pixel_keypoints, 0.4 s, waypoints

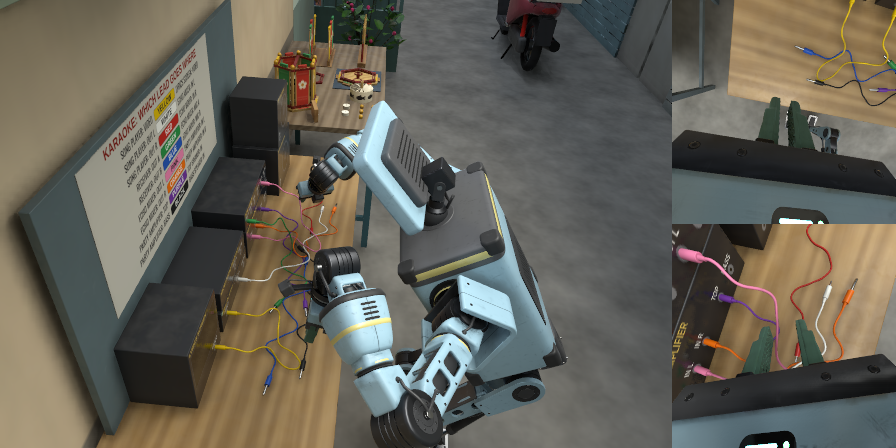R -95 -90 1799, -28 28 92, 92 -20 34, 30. L -55 236 1137, -27 75 60, 9 -60 80, 12. Base. Camera 1934, 4 -80 -60

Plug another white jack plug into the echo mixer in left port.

R487451578478465580492466573 L488606500 B500500500
